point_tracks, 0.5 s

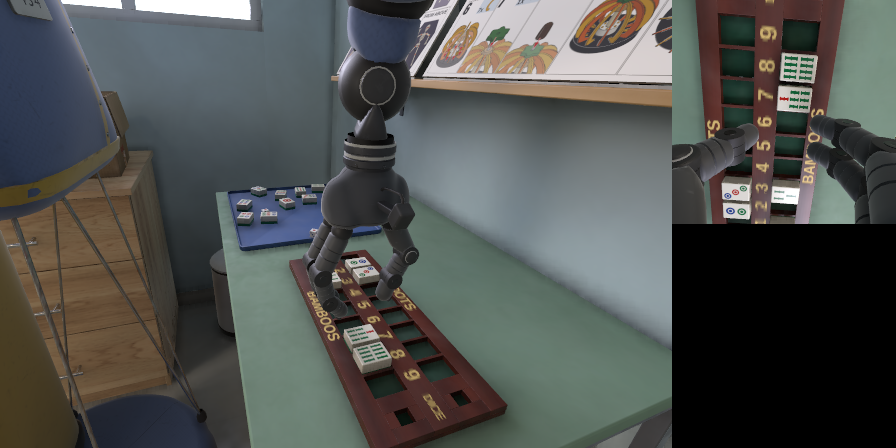R 33 94 466, -3 92 40, -94 12 -33, 51, tips 0 -37 177, 15 36 178, -15 36 178. Camera 1141, 3 -92 -40
0: (364.7, 209.8, 0.418)
1: (382.1, 286.5, 0.478)
2: (335.3, 296.1, 0.454)
3: (0.000, -0.037, 0.177)
4: (0.015, 0.036, 0.178)
5: (-0.015, 0.036, 0.178)

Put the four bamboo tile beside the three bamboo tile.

0: (355.7, 179.9, 0.529)
1: (369.6, 245.0, 0.590)
2: (332.3, 251.5, 0.563)
